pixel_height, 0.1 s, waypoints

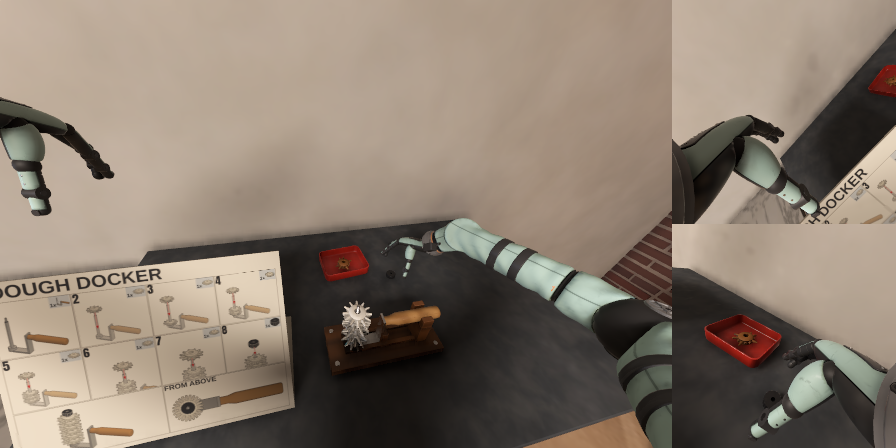R 183 471 473, -43 88 -19, -39 1 92, 81, tips 13 -10 103, 20 89 104, 5 86 106. L -328 135 260, 0 100 0, 14 0 -99, 81, tips 13 10 103, 18 -89 104, 3 -90 105. Base. Camera 532, 2 58 82, 100 -3 0

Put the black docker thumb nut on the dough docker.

R393263059502498497500t500503501i500497501m500499499 L075186397500500500500 B500500500
